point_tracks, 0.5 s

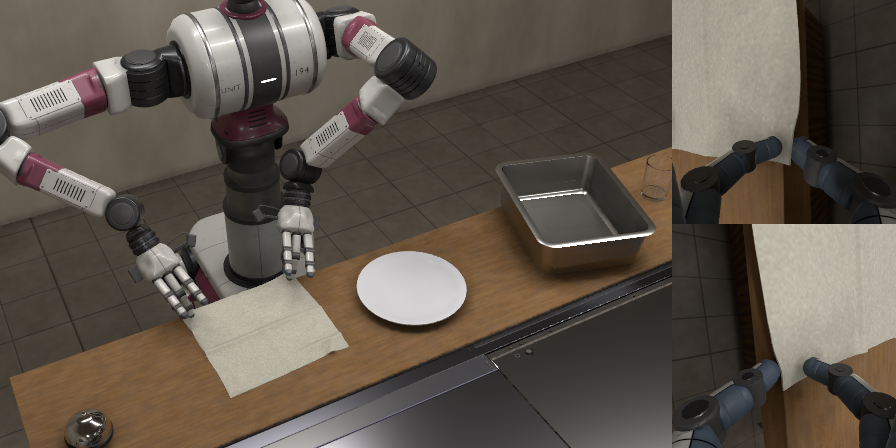R -309 176 1772, 50 85 14, 36 -6 -93, 17, tips 0 -13 145, 23 100 132, 0 22 147, -23 99 133. L -101 107 1859, -11 99 -7, -27 4 96, 4, tips 0 13 143, 23 -94 136, 0 -9 144, -23 -94 136. Camera 1231, -1 -79 -61
0: (154.0, 259.0, 1.755)
1: (183.1, 308.2, 1.789)
2: (186.7, 308.8, 1.754)
3: (0.000, -0.013, 0.145)
4: (0.023, 0.100, 0.132)
5: (0.000, 0.022, 0.147)
6: (-0.023, 0.099, 0.133)
10: (294.2, 217.3, 1.868)
11: (286.8, 272.4, 1.871)
12: (289.3, 272.6, 1.848)
13: (0.000, 0.013, 0.143)
14: (0.023, -0.094, 0.136)
15: (0.000, -0.009, 0.144)
16: (-0.023, -0.094, 0.136)

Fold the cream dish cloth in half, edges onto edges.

0: (153.6, 257.8, 1.754)
1: (183.2, 307.2, 1.784)
2: (186.0, 307.5, 1.757)
3: (0.000, -0.004, 0.145)
4: (0.023, 0.102, 0.129)
6: (-0.023, 0.103, 0.129)
10: (293.9, 215.6, 1.866)
11: (286.7, 270.7, 1.867)
12: (288.7, 270.9, 1.848)
13: (0.000, 0.005, 0.141)
14: (0.023, -0.092, 0.137)
15: (0.000, 0.002, 0.140)
16: (-0.023, -0.087, 0.140)
